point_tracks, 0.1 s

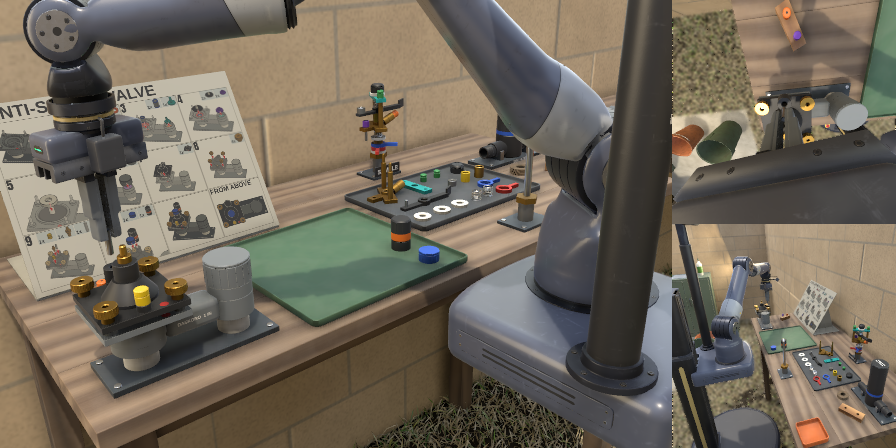R -266 4 755, 4 92 38, 67 -31 68, 6. Base. Camera 443, -4 -93 -37
0: (86.1, 124.7, 0.709)
1: (95.1, 229.9, 0.746)
2: (115.6, 222.8, 0.764)
base: (0.000, 0.000, 0.000)

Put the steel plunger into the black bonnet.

0: (87.1, 127.7, 0.711)
1: (98.4, 231.7, 0.749)
2: (114.2, 226.2, 0.763)
